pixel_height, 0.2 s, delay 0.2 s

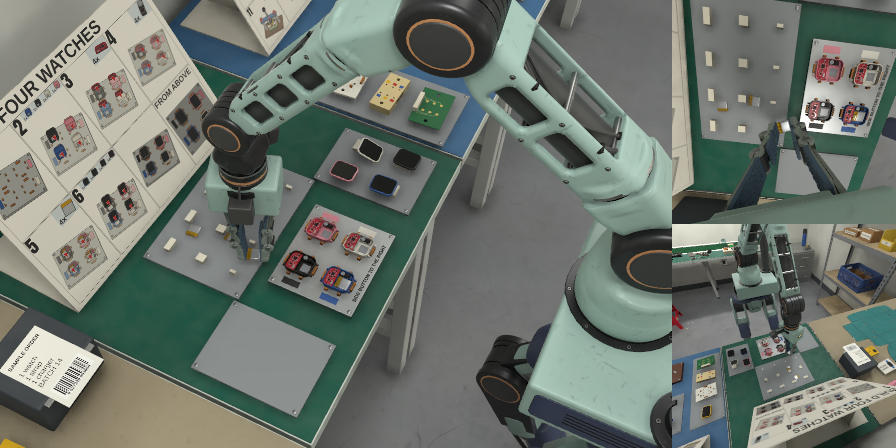R -122 1054 698, -1 100 0, 100 1 -8, 21. Base. Camera 1114, 0 82 57, 100 0 0

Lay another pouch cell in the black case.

R299253054500537499496 B500500500
